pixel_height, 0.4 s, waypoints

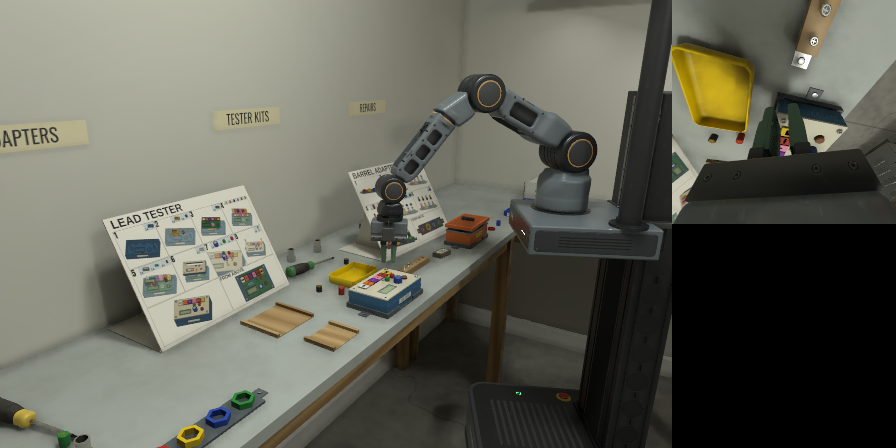R 141 463 1279, -1 100 -3, 99 0 -17, 14. Base. Camera 540, 0 28 96, 100 1 0

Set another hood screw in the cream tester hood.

R401250078502536498500 B500500500
